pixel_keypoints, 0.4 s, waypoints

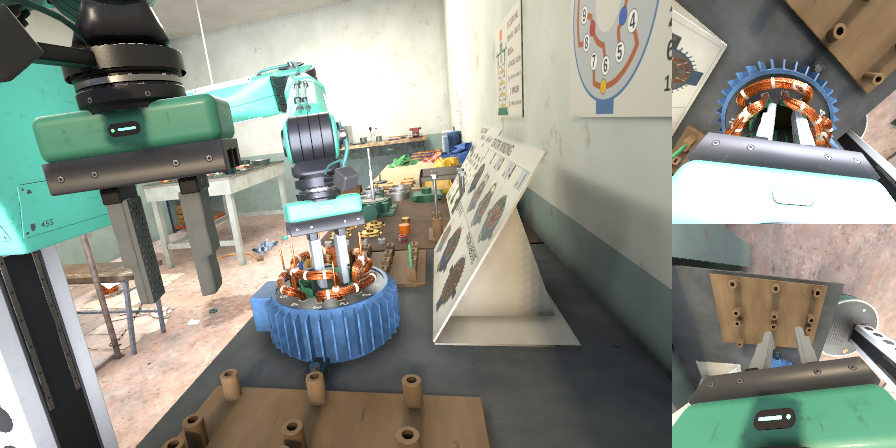R -113 40 280, 14 96 23, -99 14 -1, 32. L -5 80 587, 15 98 9, -95 17 -25, 24. Base. Camera 1122, -13 -96 -23

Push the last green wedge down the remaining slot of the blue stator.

R300326497380573499308589501 L483452499480574497511564500 B500500500
